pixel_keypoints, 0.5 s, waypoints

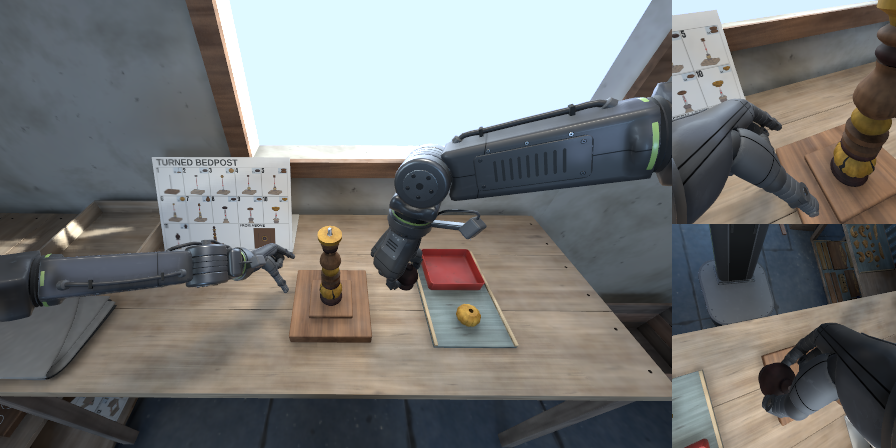R 126 91 471, 41 46 79, -72 70 -3, 21, tips 12 16 104, 13 60 105, 6 38 52, -9 36 47, -18 35 42. L -113 111 622, 57 62 54, -3 68 -74, 58, tips 13 9 104, 13 -87 104, 5 -36 62, -8 -33 56, -18 -32 50. Base. Head 0 42. Camera 1432, 0 -74 -67

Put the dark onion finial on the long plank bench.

R551581767578642625566640657t501518496i502484496m500500500r500500500l500500500 L409472378449546390454510392t500500501i500501500m500500499r500500500l500500500 B500500500 E499500
